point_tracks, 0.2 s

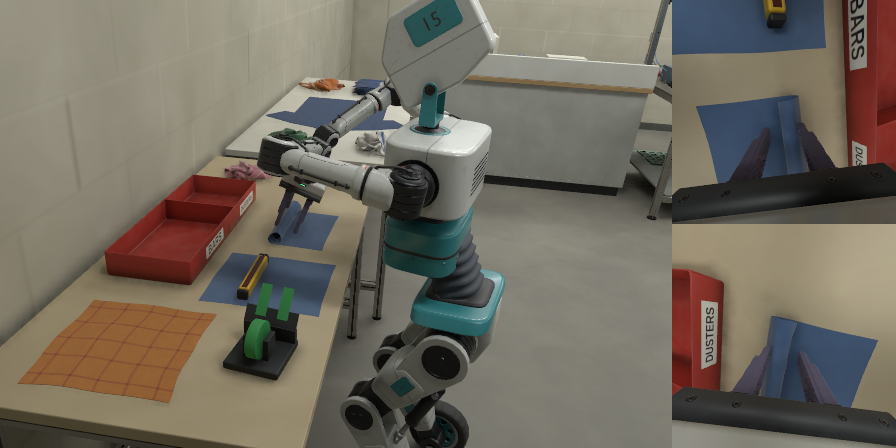R -127 -54 1849, -38 82 43, 91 41 3, 49. L -148 3 1722, -37 82 44, -91 -40 -2, 49. Base. Camera 770, 5 -91 -42
0: (309.2, 174.8, 1.797)
1: (286.3, 202.1, 1.848)
2: (305.6, 210.7, 1.850)
10: (299.9, 190.5, 1.670)
11: (275.8, 219.4, 1.721)
12: (296.6, 228.5, 1.723)
base: (0.000, 0.000, 0.000)

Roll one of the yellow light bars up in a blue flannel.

0: (306.9, 172.8, 1.795)
1: (288.0, 203.0, 1.848)
2: (309.0, 209.4, 1.846)
10: (297.7, 188.5, 1.668)
11: (277.6, 220.5, 1.722)
12: (300.2, 227.4, 1.719)
